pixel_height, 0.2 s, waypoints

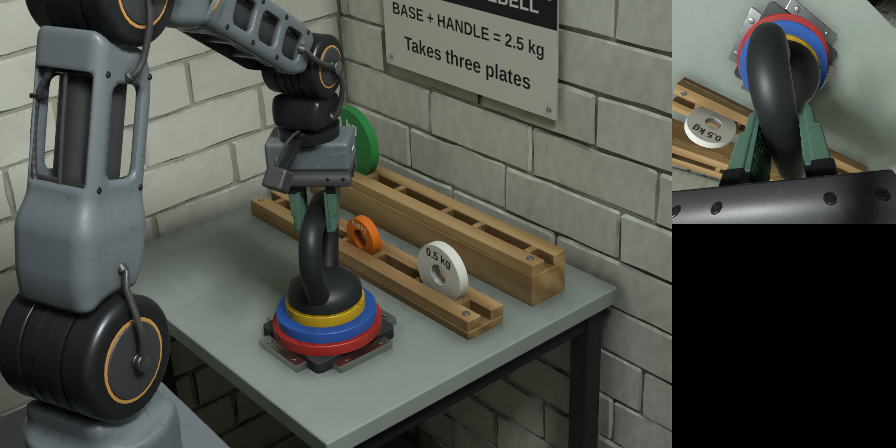R -68 591 1173, 0 100 0, -99 0 15, 26. Base. Camera 759, -4 46 89, 100 8 0

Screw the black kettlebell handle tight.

R317213168501509501474 B500500500
